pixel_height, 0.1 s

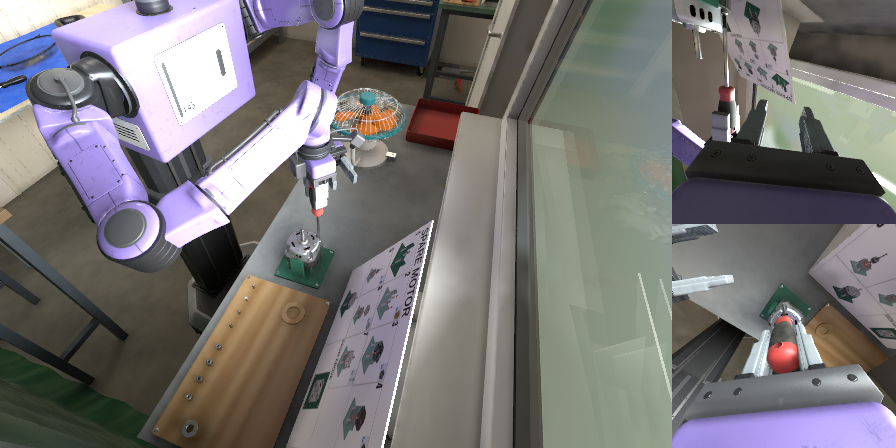R -39 526 527, 0 100 0, 47 0 -88, 33. L 23 581 642, 43 6 -90, 90 1 44, 46. Base. Camera 755, 1 76 65, 100 -1 0

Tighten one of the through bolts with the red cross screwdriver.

R315196227500466500467 L342179174 B500500500
